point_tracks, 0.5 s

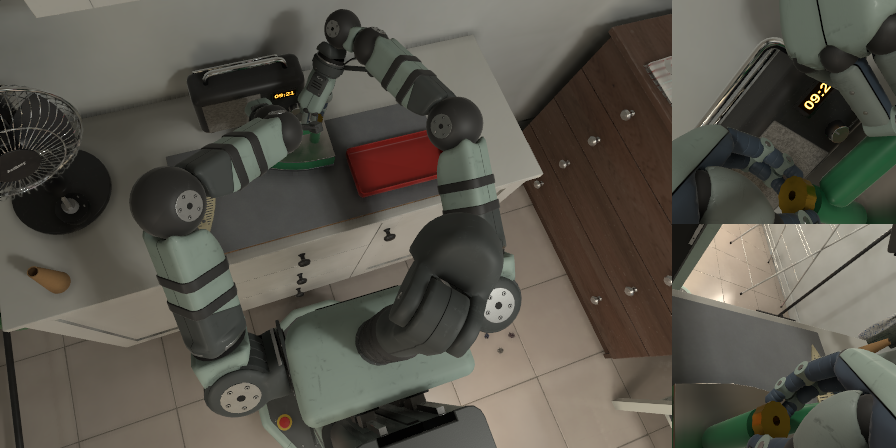R -43 -231 997, -8 31 95, -53 79 -31, 21, tips 13 23 104, 20 56 105, 5 55 105, -8 37 47. L -148 -203 976, -9 32 94, 37 89 -27, 20, tips 13 -23 104, 20 -56 105, 5 -55 105, -9 -36 47. Base. Camera 1016, 10 -32 -94
0: (318.1, 85.0, 0.883)
1: (320.6, 111.3, 1.003)
2: (310.4, 124.6, 0.991)
3: (0.013, 0.023, 0.104)
4: (0.020, 0.056, 0.105)
5: (0.005, 0.055, 0.105)
6: (-0.008, 0.037, 0.047)
10: (262.8, 95.8, 0.863)
11: (269.2, 136.4, 0.970)
12: (263.1, 120.8, 0.981)
13: (0.013, -0.023, 0.104)
14: (0.020, -0.056, 0.105)
15: (0.005, -0.055, 0.105)
16: (-0.009, -0.036, 0.047)
base: (0.000, 0.000, 0.000)

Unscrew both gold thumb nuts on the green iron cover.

0: (318.1, 85.4, 0.884)
1: (325.3, 115.9, 1.001)
2: (305.7, 120.6, 0.993)
3: (0.013, 0.020, 0.104)
4: (0.020, 0.059, 0.105)
5: (0.005, 0.059, 0.106)
6: (-0.008, 0.036, 0.048)
10: (263.3, 95.2, 0.862)
11: (262.3, 136.7, 0.968)
12: (270.8, 119.7, 0.983)
13: (0.013, -0.019, 0.104)
14: (0.020, -0.060, 0.105)
15: (0.005, -0.059, 0.105)
